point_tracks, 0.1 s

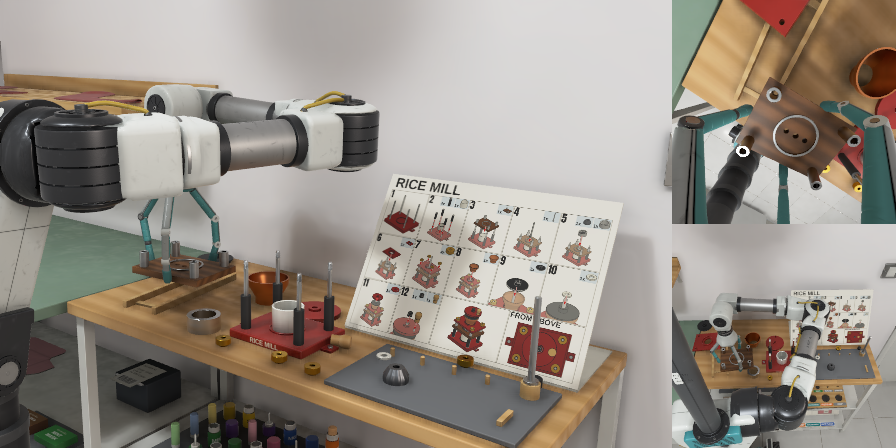R -296 77 1318, -3 97 23, 88 14 -46, 117, tips 0 -59 200, 59 33 200, -59 33 199. Base. Camera 471, 2 -97 -22
0: (173.3, 201.0, 1.290)
1: (147.0, 258.6, 1.350)
2: (204.1, 270.7, 1.286)
3: (0.000, -0.059, 0.200)
4: (0.059, 0.033, 0.200)
5: (-0.059, 0.033, 0.199)
base: (0.000, 0.000, 0.000)

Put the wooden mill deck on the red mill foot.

0: (196.6, 180.1, 1.260)
1: (172.7, 240.8, 1.317)
2: (224.6, 250.7, 1.257)
3: (0.000, -0.051, 0.200)
4: (0.023, 0.025, 0.198)
5: (-0.022, 0.024, 0.197)
